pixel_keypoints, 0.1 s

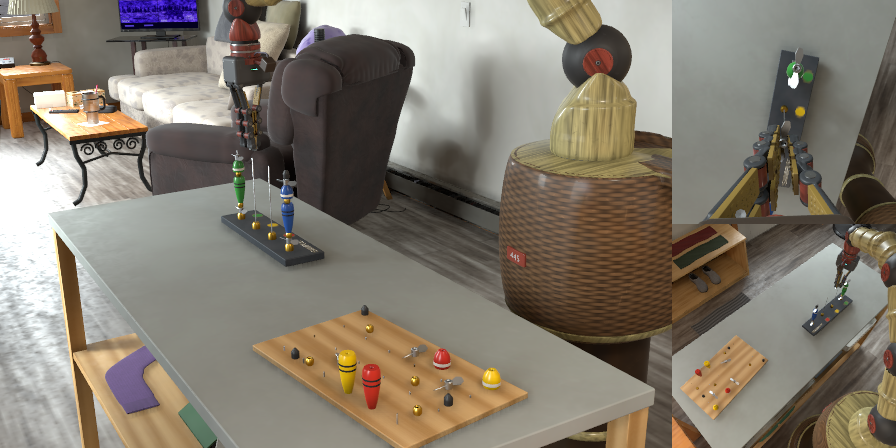R -182 -184 1867, 4 95 31, 74 -23 63, 9. Base. Camera 628, -3 -95 -31

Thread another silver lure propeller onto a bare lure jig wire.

R411292504411376505419374502 B500500500
